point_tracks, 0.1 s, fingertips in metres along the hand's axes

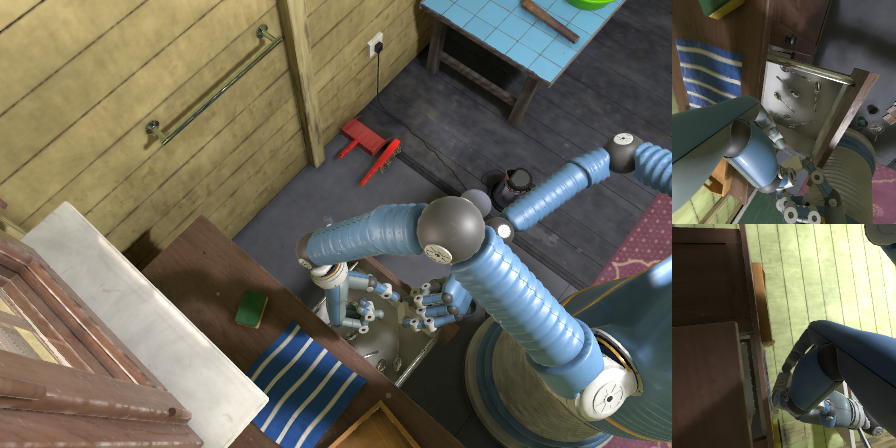R 200 234 1430, -85 36 38, -6 65 -75, 25, tips 27 40 198, 27 112 200, 11 71 102, -19 68 90. L 125 215 1416, 88 27 39, 46 -69 -56, 29, tips 26 -36 198, 27 -113 200, 11 -70 120, -19 -65 107. Camera 2270, -4 -38 -93
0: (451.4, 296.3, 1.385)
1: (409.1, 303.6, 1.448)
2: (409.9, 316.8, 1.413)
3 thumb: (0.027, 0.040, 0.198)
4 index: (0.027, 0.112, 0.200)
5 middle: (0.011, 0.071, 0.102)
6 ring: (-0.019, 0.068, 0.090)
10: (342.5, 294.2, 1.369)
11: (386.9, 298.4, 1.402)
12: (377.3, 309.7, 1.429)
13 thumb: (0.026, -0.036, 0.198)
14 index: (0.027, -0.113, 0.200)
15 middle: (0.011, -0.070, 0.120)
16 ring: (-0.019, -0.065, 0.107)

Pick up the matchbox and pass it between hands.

0: (451.2, 296.3, 1.383)
1: (409.1, 305.9, 1.440)
2: (409.6, 314.6, 1.417)
3 thumb: (0.027, 0.049, 0.196)
4 index: (0.028, 0.103, 0.198)
5 middle: (0.011, 0.071, 0.101)
6 ring: (-0.019, 0.068, 0.091)
10: (342.9, 294.2, 1.368)
11: (387.3, 298.4, 1.401)
12: (377.8, 309.7, 1.428)
16 ring: (-0.019, -0.065, 0.106)
